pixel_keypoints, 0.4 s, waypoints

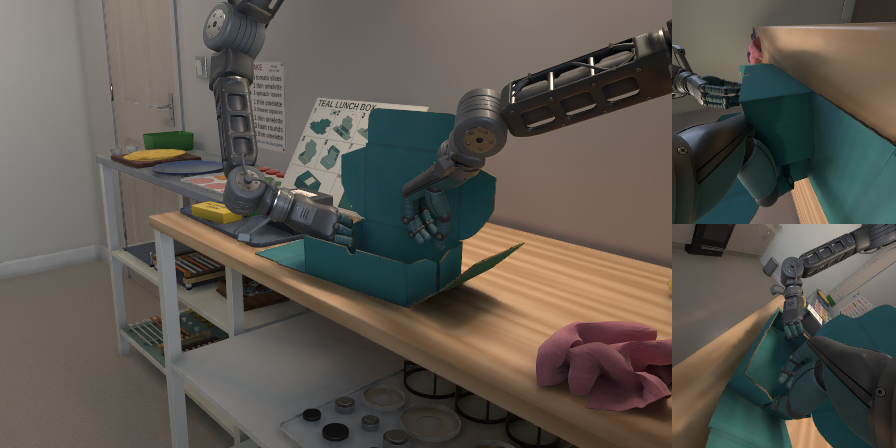R 150 24 994, 16 91 39, -64 -20 74, 22, tips 15 28 124, 21 65 125, 4 66 126, -12 63 122. L 23 33 1202, 65 31 70, -68 -19 71, 0, tips 18 -37 106, 19 -51 107, 6 -45 63, -10 -43 56. Base. Camera 1250, 0 -96 -27

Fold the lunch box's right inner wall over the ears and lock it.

R627397431645515441615491461t500488500i500512500m500510499r500515499 L468504501508525502515528502t501488493i502510493m500500500r500500500 B500500500
